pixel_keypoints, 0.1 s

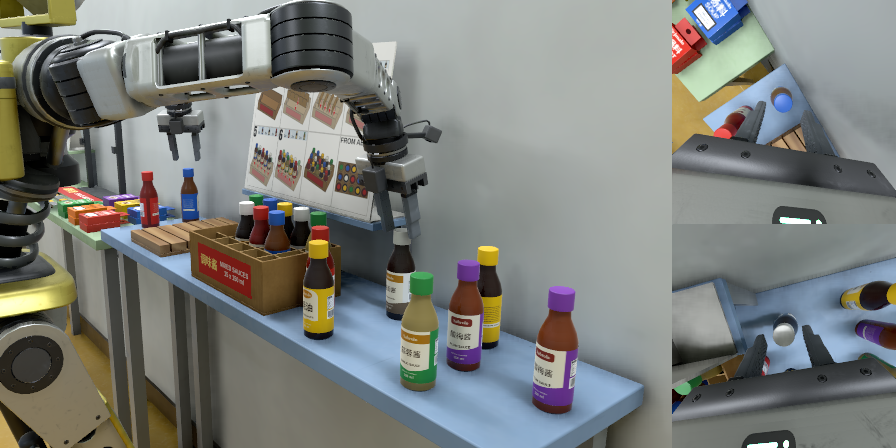R 105 4 1010, 20 91 37, 62 18 -77, 50. L -403 -184 1673, 3 88 47, 99 3 -12, 50. Base. Camera 390, 0 -97 -23

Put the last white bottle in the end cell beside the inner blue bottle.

R552412505550508505579521505 L344333500 B500500500
